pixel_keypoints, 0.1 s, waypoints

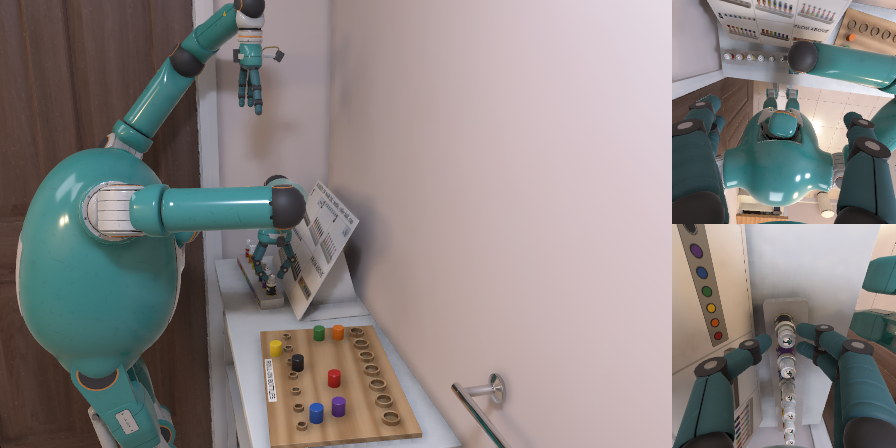R -169 132 1600, -9 95 30, -94 2 -35, 26, tips 0 -22 145, 12 21 146, -12 21 147. L -208 -295 1484, -2 95 32, 33 31 -89, 126, tips 0 75 145, 12 -74 147, -12 -74 147. Base. Camera 723, 3 -95 -32

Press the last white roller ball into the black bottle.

R439510501445573501427574499t500500500i500500500m500499500 L414247500423328500410317500 B500500500
